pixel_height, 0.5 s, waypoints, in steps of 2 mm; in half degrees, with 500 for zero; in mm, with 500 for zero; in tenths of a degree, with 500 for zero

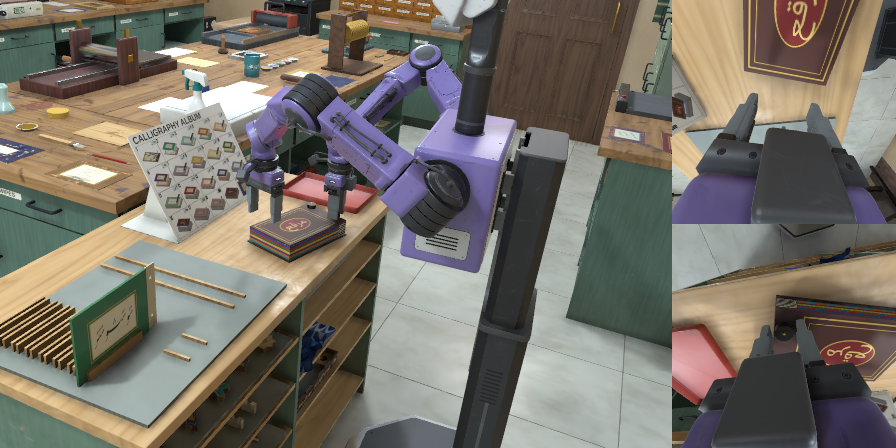R 62 746 1616, 0 100 0, -39 0 -92, 35. L -125 691 1463, 3 100 4, 77 0 -64, 71. Base. Camera 1614, 4 44 90, 100 -8 0

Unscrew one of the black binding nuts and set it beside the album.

R335211434499647500500 L263211461500500500500 B500500500
